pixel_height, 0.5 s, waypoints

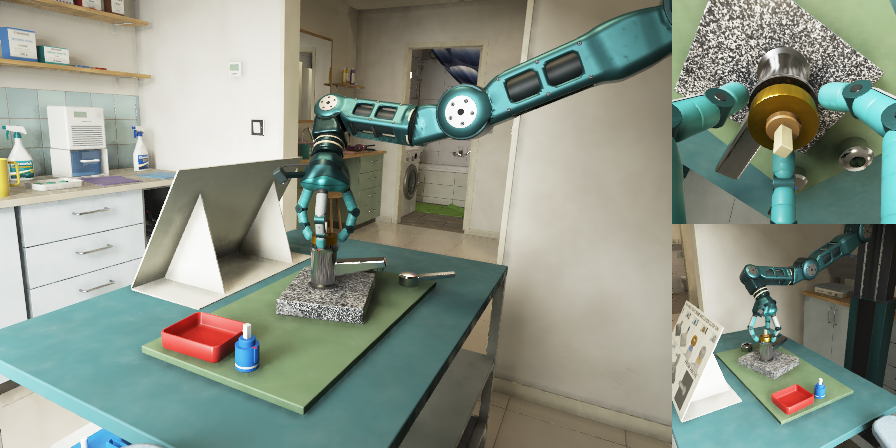R -14 229 889, 0 100 0, 13 0 99, 57, tips 0 -37 153, 32 18 153, -32 18 152. Camera 371, 1 22 97, 100 -4 0

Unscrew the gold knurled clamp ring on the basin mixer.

R324235143500613500501t500500500i500500500m500500500
